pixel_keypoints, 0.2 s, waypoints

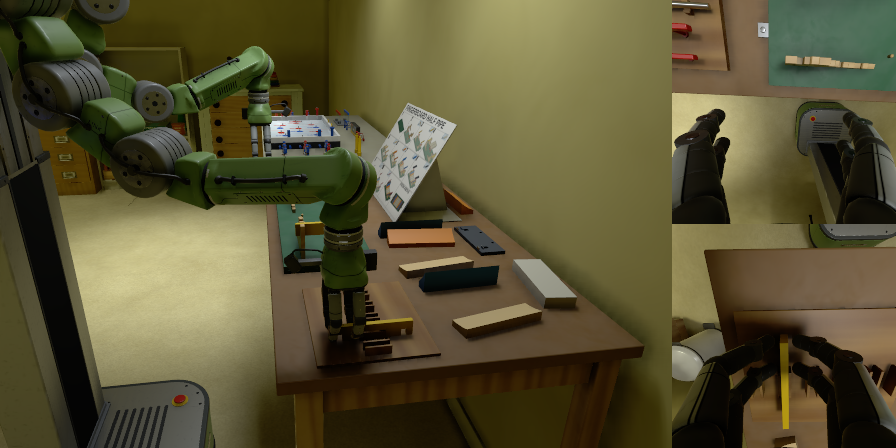R 10 169 777, 0 93 37, -17 -37 91, 19, tips 19 -17 146, 18 17 146, -18 17 146, -18 -17 147. L -221 -207 1397, -1 93 37, 17 37 -91, 126, tips 18 74 147, 18 -74 147, -18 -74 147, -18 74 147. Base. Camera 1259, 0 -93 -37

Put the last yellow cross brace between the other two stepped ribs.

R506553502507662499503640504t500499500i500501500m500501499r500500500 L423333500 B500500500
